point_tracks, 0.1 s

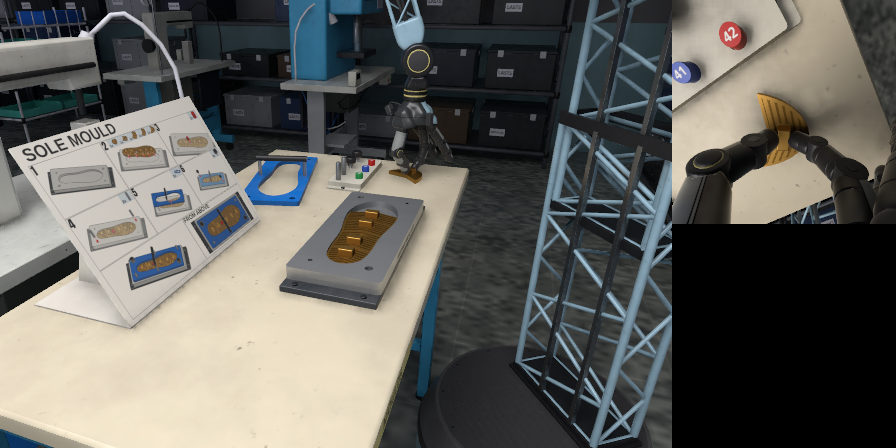R 205 -162 1365, 0 91 41, 81 -24 53, 9, tips 0 -18 175, 30 120 161, 0 15 177, -30 119 161. Camera 454, 0 -91 -42
0: (412.4, 120.4, 1.315)
1: (405.8, 165.0, 1.357)
2: (413.6, 163.0, 1.373)
3: (0.000, -0.018, 0.175)
4: (0.030, 0.120, 0.161)
5: (0.000, 0.015, 0.177)
6: (-0.030, 0.119, 0.161)

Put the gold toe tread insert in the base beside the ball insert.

0: (412.6, 120.1, 1.315)
1: (407.2, 164.3, 1.359)
2: (412.6, 163.0, 1.370)
3: (0.000, 0.010, 0.160)
4: (0.030, 0.112, 0.167)
5: (0.000, -0.027, 0.151)
6: (-0.030, 0.111, 0.167)
